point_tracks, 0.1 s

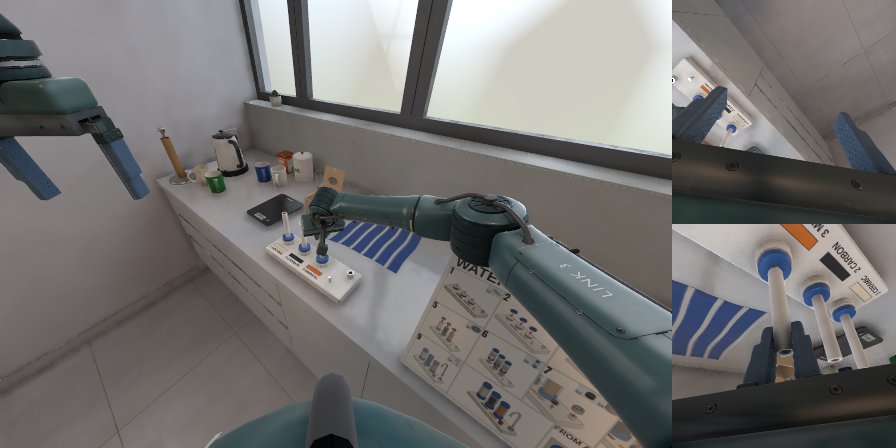R -46 34 690, -11 38 92, -97 15 -18, 16. L -321 -47 294, 0 79 62, -100 1 -1, 110. Base. Camera 606, 0 -79 -62
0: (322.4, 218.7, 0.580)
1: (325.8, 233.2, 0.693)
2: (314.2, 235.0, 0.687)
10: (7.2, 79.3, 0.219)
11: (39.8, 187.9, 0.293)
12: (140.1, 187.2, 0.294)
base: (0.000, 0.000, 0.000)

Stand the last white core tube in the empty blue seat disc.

0: (322.5, 220.3, 0.583)
1: (324.5, 234.6, 0.696)
2: (315.6, 236.0, 0.691)
10: (7.2, 79.2, 0.219)
11: (39.8, 187.9, 0.293)
12: (140.1, 187.2, 0.294)
